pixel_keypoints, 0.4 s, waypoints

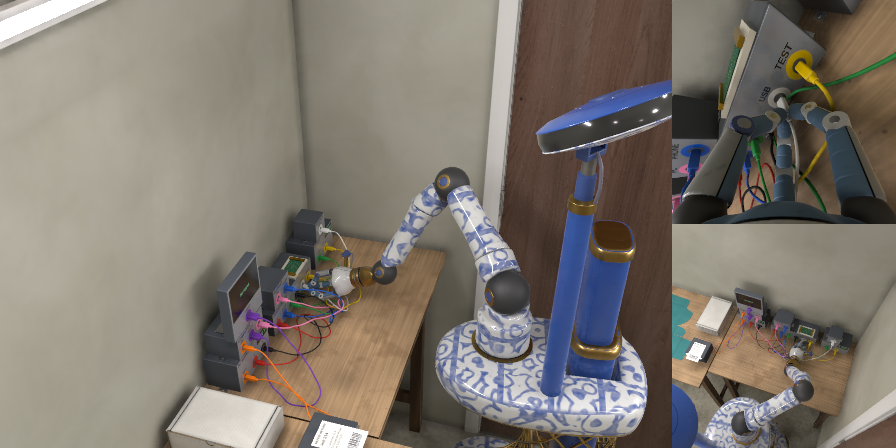R -71 194 2154, -84 21 49, 42 83 36, 4, tips 0 -5 147, 13 7 146, -9 6 147. Base. Camera 2189, -4 -84 -54

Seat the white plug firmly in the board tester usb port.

R509580503475587504477593502t500505497i492496496m510494495 B500500500
